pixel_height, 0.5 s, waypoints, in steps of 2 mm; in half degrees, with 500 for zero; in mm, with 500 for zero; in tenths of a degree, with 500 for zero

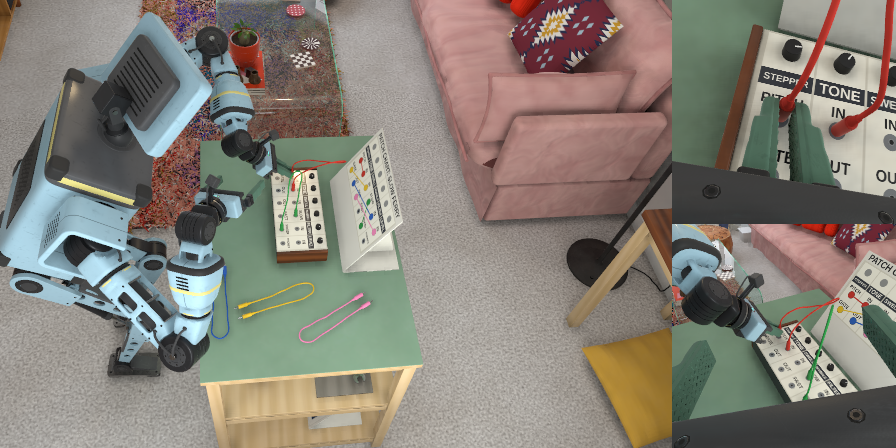R -139 1238 1017, 38 27 88, 91 -29 -30, 110. L -21 1521 1306, 74 66 10, 13 -1 -99, 10. Base. Camera 2350, 7 81 59, 100 -8 0

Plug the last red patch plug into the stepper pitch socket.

R239182556 L288173409500500501490 B500500500
